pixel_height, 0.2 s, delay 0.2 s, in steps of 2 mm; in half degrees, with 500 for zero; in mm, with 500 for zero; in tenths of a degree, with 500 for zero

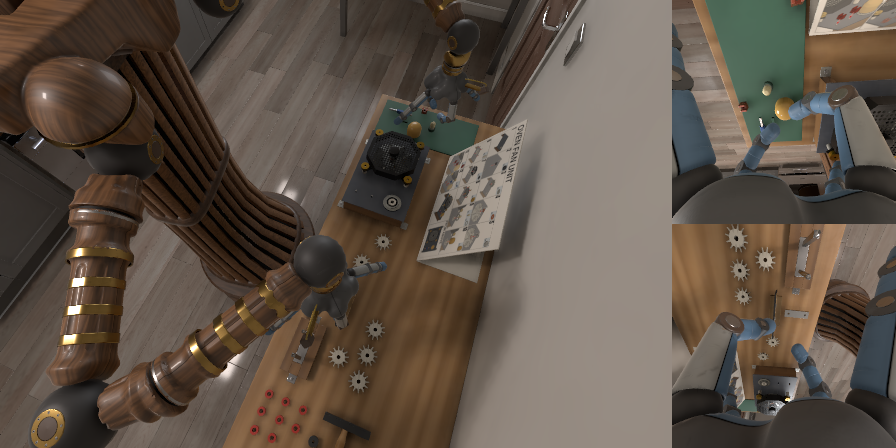R -34 801 169, 0 100 0, -49 0 87, 40, tips 0 -30 179, 144 0 159, 0 30 179, -146 0 157. L 321 923 819, 0 100 0, 33 0 -94, 25, tips 0 22 162, 145 0 158, 0 -22 162, -145 0 159. Base. Camera 1938, -2 91 41, 100 2 0

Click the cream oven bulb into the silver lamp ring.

R326298568500500500499t500500500i502500498m500500500r500500500 L437112488501504500501t500500500i500500500m500500500r498500499 B500500500
